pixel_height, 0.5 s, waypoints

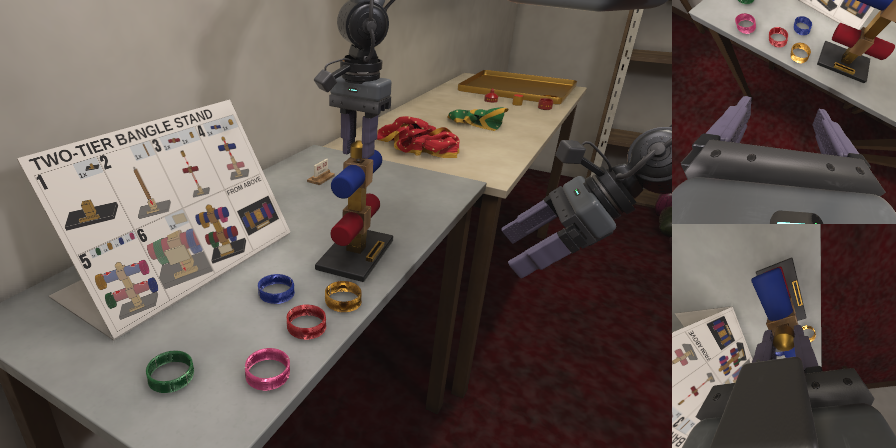R 43 307 864, 0 100 0, 85 0 -52, 29. L 262 370 625, -71 69 13, 19 1 98, 88. Base. Camera 532, 0 47 88, 100 -1 0

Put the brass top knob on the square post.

R357150220500500500471 L517247163 B500500500
